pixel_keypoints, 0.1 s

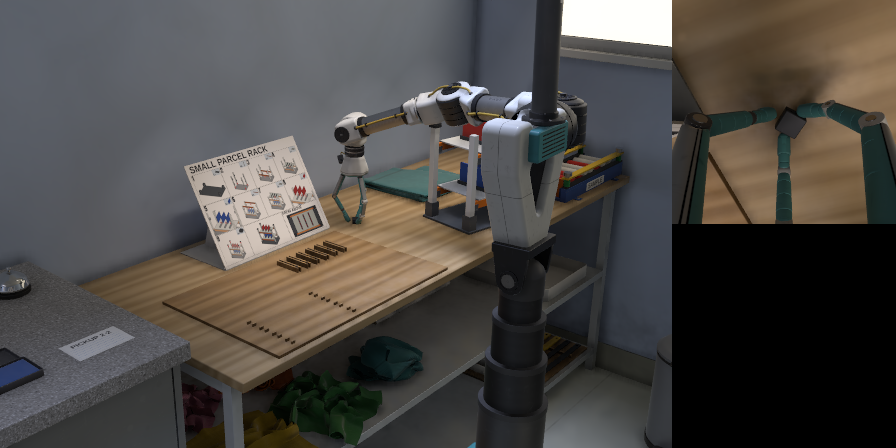R 55 -17 2660, 0 93 36, 100 0 0, 28, tips 0 -16 200, 20 12 199, -19 11 200. Base. Camera 945, 0 -93 -36

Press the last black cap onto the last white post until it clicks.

R517435500510490500524490500t500505500i500500500m500500500
